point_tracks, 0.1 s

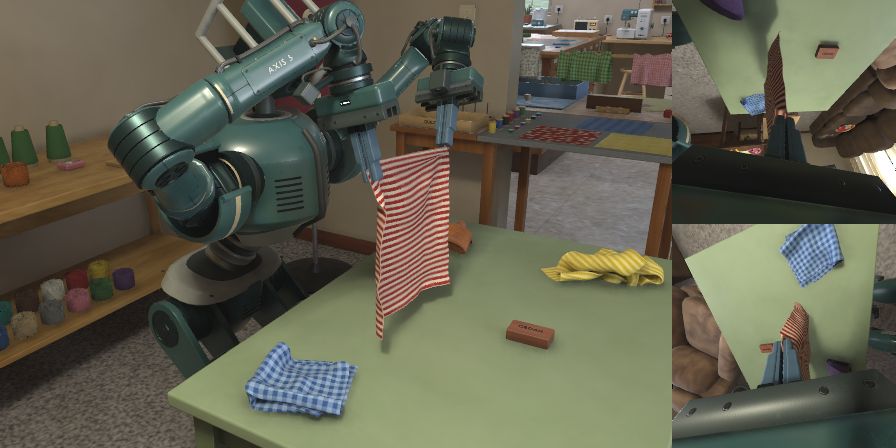R 52 -74 932, 24 94 22, -80 7 59, 2. L 189 -147 1122, -14 95 -27, 78 -6 -62, 2. Base. Camera 1362, -2 -94 -35
0: (351.2, 89.4, 0.905)
1: (377.3, 170.8, 0.925)
2: (364.6, 172.5, 0.938)
10: (449.5, 77.1, 1.154)
11: (448.9, 137.7, 1.115)
12: (437.9, 139.5, 1.128)
base: (0.000, 0.000, 0.000)

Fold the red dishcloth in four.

0: (341.6, 96.2, 0.918)
1: (367.0, 176.3, 0.939)
2: (355.6, 177.8, 0.951)
10: (441.7, 81.7, 1.169)
11: (440.3, 141.8, 1.131)
12: (430.2, 143.4, 1.143)
